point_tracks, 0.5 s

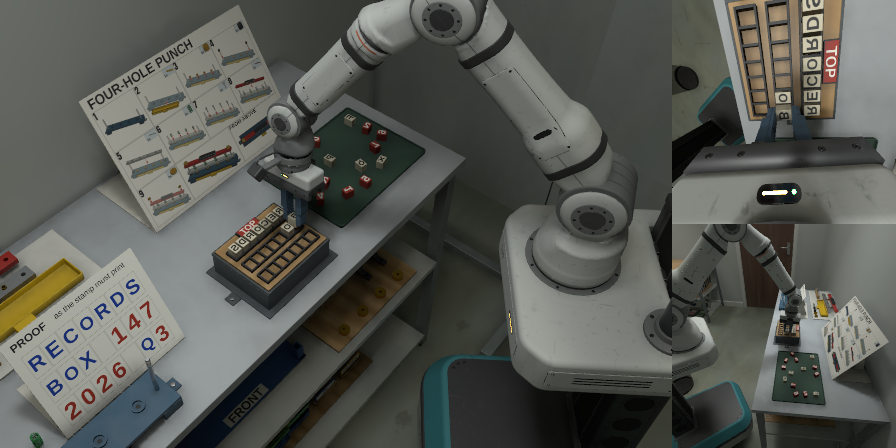R -79 -16 1468, -2 78 63, -77 -41 49, 21. Base. Camera 1948, 1 -66 -75
0: (292.6, 162.8, 1.393)
1: (301.6, 218.8, 1.459)
2: (285.7, 210.2, 1.478)
base: (0.000, 0.000, 0.000)

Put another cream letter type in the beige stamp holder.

0: (291.7, 168.1, 1.394)
1: (297.4, 219.2, 1.470)
2: (289.7, 214.7, 1.480)
